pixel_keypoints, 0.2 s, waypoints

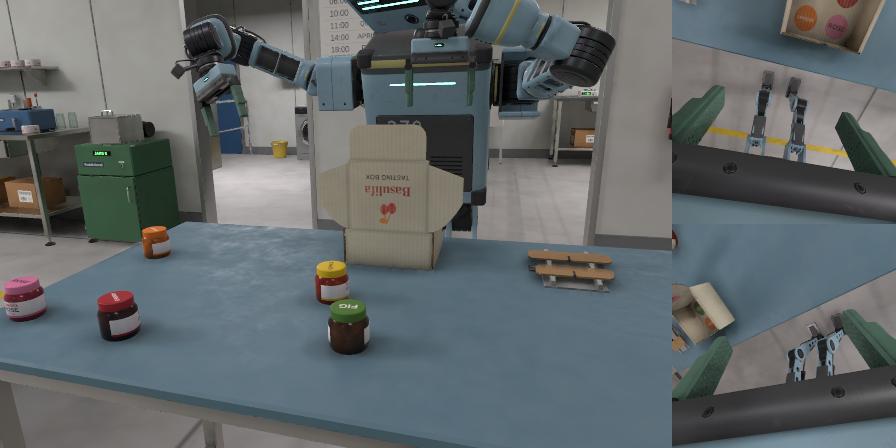R -257 -242 1200, 30 95 -5, -71 26 66, 110. L 213 -256 1046, 3 96 28, -95 -6 29, 110. Base. Camera 355, -3 -96 -28

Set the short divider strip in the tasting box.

R376281511406324497382366502 L603223500 B500500500
